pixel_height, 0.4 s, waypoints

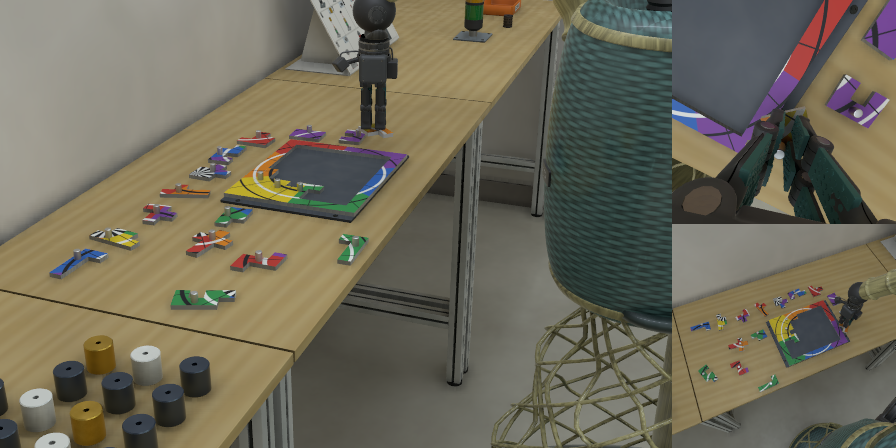R 72 669 1936, 0 100 0, 10 0 99, 11. Base. Camera 747, 0 43 90, 100 1 0

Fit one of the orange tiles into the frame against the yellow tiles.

R349126077500424501496
